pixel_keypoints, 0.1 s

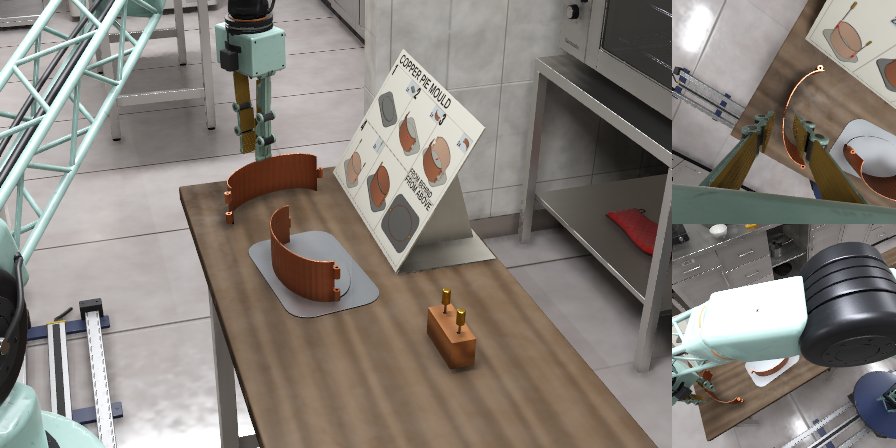R -161 -159 1912, 1 88 48, 66 36 -66, 38. Base. Camera 908, 0 -87 -49

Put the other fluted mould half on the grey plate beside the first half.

R416310505411387505428400505 B500500500
